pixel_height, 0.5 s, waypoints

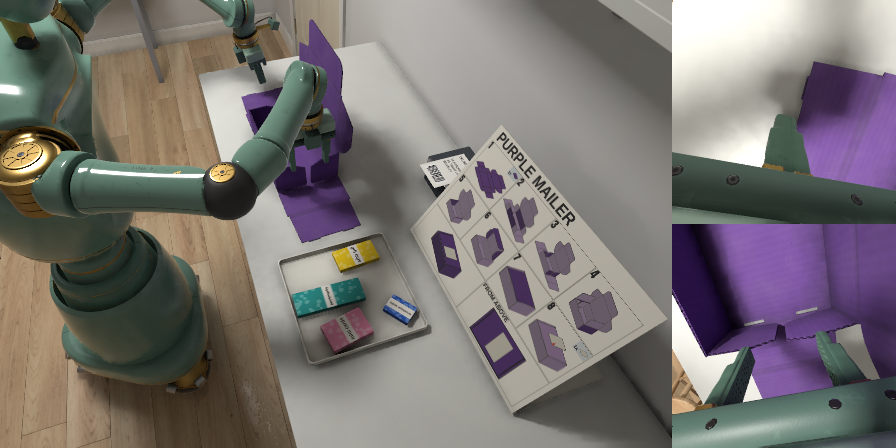R -59 740 766, 0 100 3, 93 -1 36, 68. L -214 792 1159, 16 99 6, 36 0 -93, 0. Base. Camera 828, 0 79 62, 100 0 0

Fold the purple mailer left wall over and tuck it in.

R309163078499500501501 L262078033500500500500 B500500500
